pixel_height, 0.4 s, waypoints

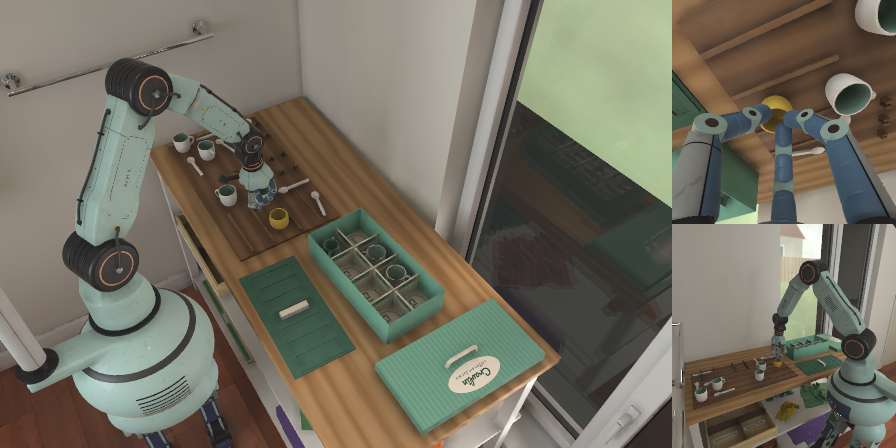R -221 1160 1166, 6 99 9, 32 -10 94, 11, tips 0 -23 147, 7 4 147, -7 4 147. Base. Camera 1274, 0 73 68, 100 0 0

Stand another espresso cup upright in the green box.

R222185098501506502499i499500500m500500500
